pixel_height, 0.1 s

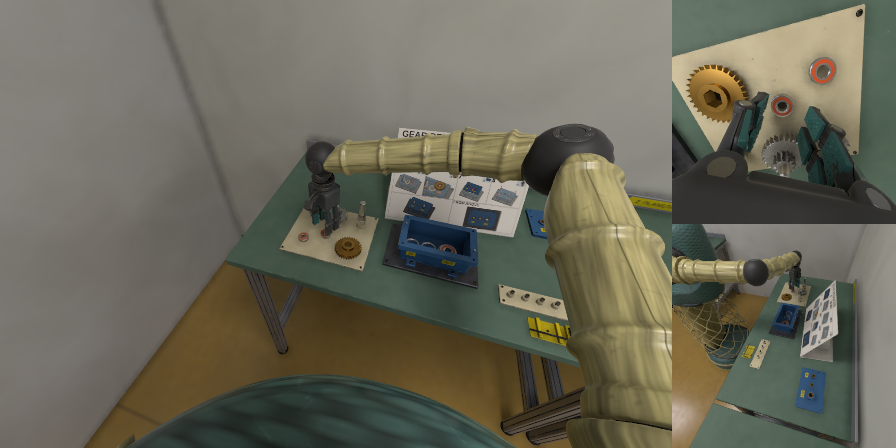R -33 612 604, 1 100 1, -68 0 74, 50. Base. Camera 667, 0 72 70, 100 0 0

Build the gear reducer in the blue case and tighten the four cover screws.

R324224044500500500497 B500500500
